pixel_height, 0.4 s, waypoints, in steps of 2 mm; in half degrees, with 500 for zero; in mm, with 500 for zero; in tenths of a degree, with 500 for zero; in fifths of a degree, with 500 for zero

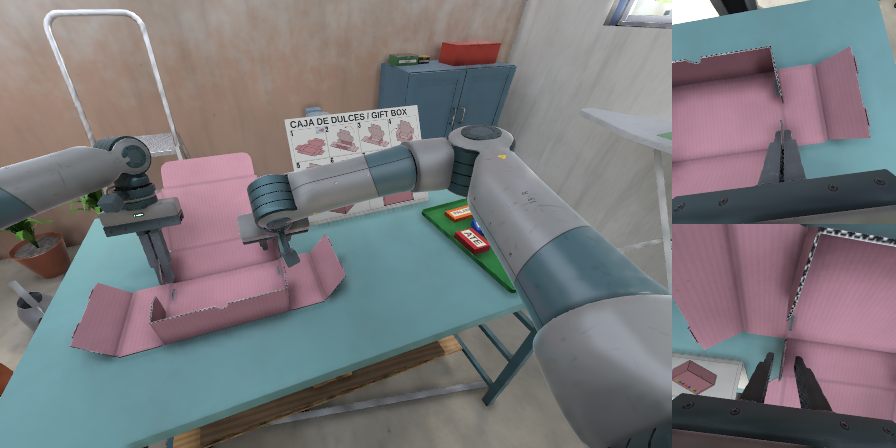R -148 457 524, -19 81 55, -95 -1 -32, 36. L -369 470 426, 9 96 -26, -95 0 -32, 2. Base. Head -21 37. Camera 1314, 0 61 79, 100 0 0

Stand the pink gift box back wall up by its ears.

R292230462486498519559 L165278420513500504498 B500500500
